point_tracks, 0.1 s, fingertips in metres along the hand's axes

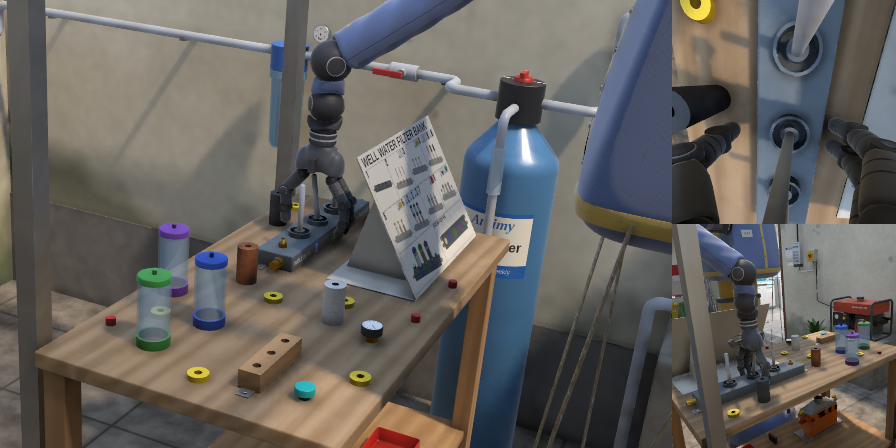R -49 -8 2180, -11 93 34, 91 23 -34, 115, tips 0 -70 177, 15 68 178, -15 68 178. Base. Camera 798, 8 -93 -35
0: (318.5, 167.8, 2.139)
1: (285.8, 212.4, 2.203)
2: (340.9, 226.3, 2.157)
3 thumb: (0.000, -0.070, 0.177)
4 index: (0.015, 0.068, 0.178)
5 middle: (-0.015, 0.068, 0.178)
base: (0.000, 0.000, 0.000)

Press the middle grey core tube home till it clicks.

0: (318.5, 169.5, 2.140)
1: (286.0, 214.2, 2.205)
2: (341.2, 227.8, 2.159)
5 middle: (-0.015, 0.069, 0.178)
